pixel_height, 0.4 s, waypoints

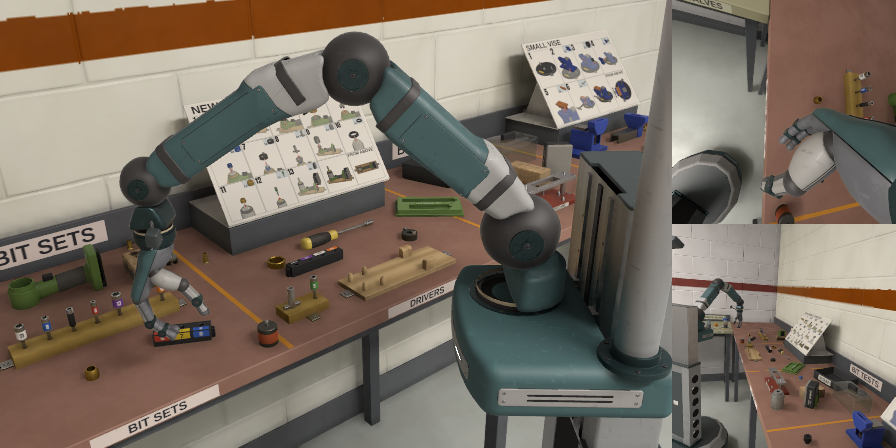R -267 549 901, 60 80 -4, -80 60 6, 55, tips 15 12 125, 21 82 125, 4 82 125. Base. Camera 690, -2 40 92, 100 4 0

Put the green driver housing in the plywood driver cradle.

R185319141500500501499t501500499i500500500m500500500 B625493434
